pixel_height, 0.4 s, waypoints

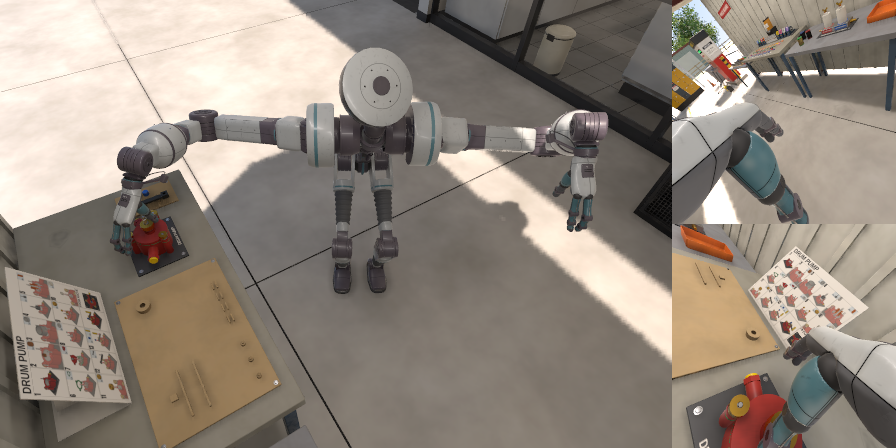R -666 1111 925, -1 100 -4, -37 -4 -93, 119, tips 22 -21 149, 34 130 154, 9 130 155. L 704 970 908, 0 100 0, -2 0 100, 119, tips 21 14 152, 30 -130 154, 6 -130 154. Base. Camera 1230, 0 75 66, 100 0 0

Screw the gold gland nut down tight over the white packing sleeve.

R131241117499499502499t497514504i500499500m500501500 L564208259 B500500501
